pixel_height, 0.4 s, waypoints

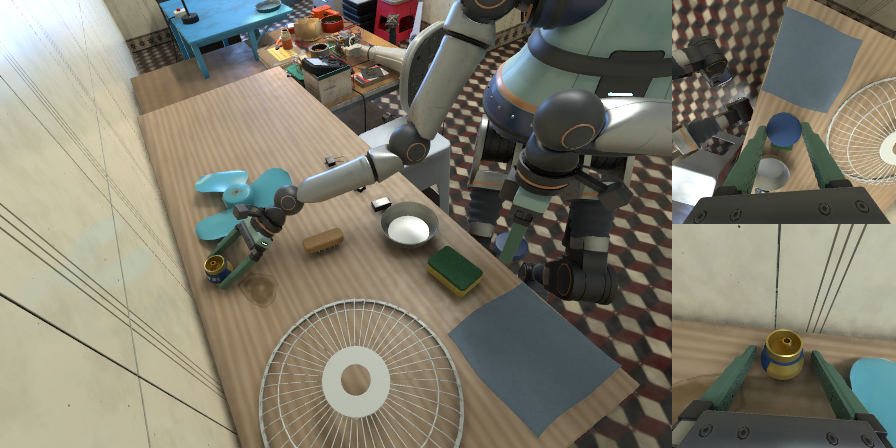R -341 633 440, -77 46 -44, -49 -1 87, 80. L 234 477 347, 0 100 1, -56 0 -83, 50. Camera 647, -9 75 65, 99 11 0

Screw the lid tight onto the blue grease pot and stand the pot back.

R218269013500500500457 L512242170500500500490
